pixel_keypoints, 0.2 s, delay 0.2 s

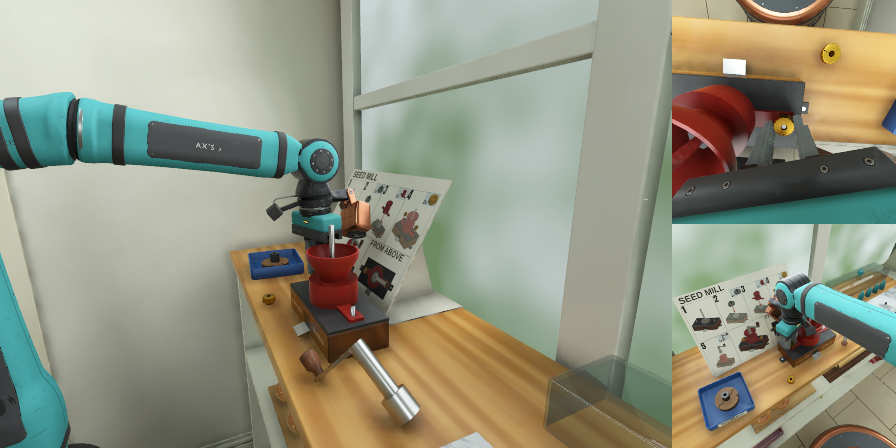R -38 96 725, 3 98 22, -64 -15 76, 27. Camera 334, -3 -98 -22

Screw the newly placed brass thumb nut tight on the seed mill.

R478483500490573492473562507
